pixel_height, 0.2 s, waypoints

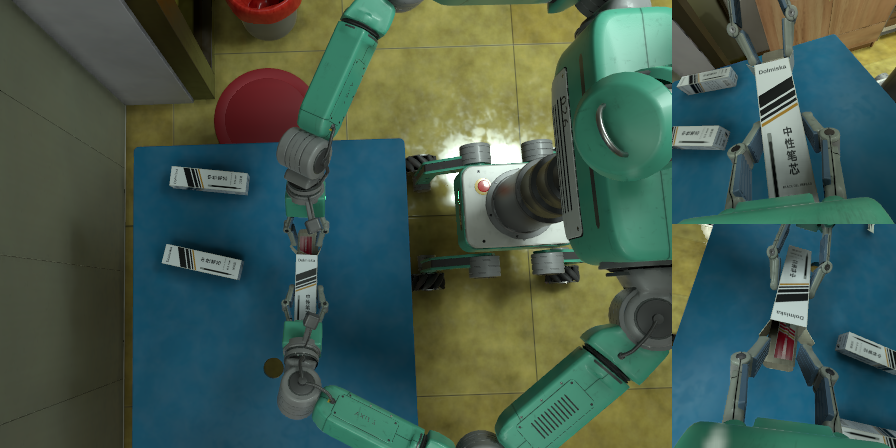R -54 1226 119, -1 80 -61, -100 0 2, 36. L -56 1252 13, 3 57 82, 100 0 -4, 42. Camera 1362, 0 99 12, 100 0 0

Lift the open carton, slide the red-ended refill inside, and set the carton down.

R307233145493501501500 L305291110500500500496
